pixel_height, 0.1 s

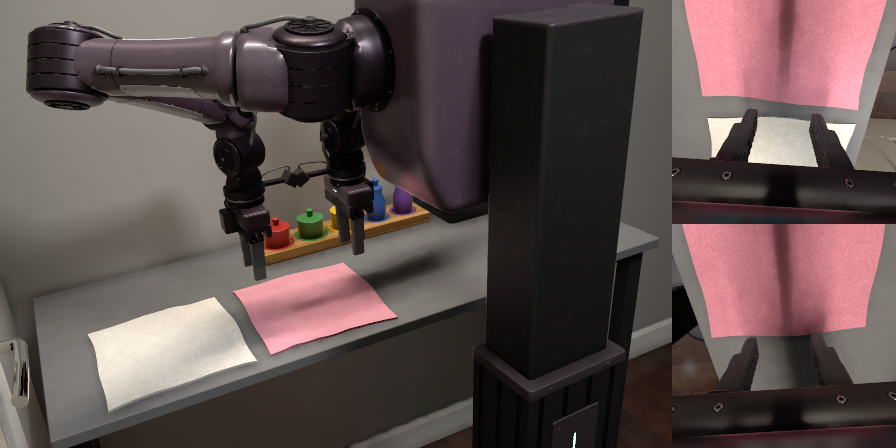R -7 534 1112, 1 100 0, -40 0 92, 50. L -179 534 1038, 0 100 0, 40 0 -91, 50. Base. Camera 646, -3 41 91, 100 7 0

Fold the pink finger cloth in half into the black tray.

R351241111 L255265112500500500500 B500500500
